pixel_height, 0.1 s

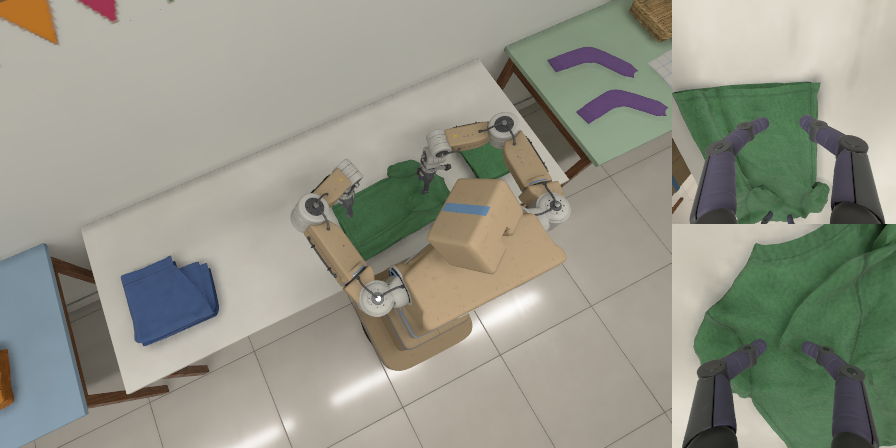R 313 1467 677, 0 100 -1, 9 -1 -100, 40, tips 0 -29 146, 0 28 146. L 1 1410 553, 0 100 0, -44 0 90, 35, tips 0 26 146, 0 -25 146. Base. Camera 1512, -2 94 33, 100 2 0

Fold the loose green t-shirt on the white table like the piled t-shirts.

R420180052501494500500t500500500i500500500 L343207102500500500501t500500500i500500500 B500500500
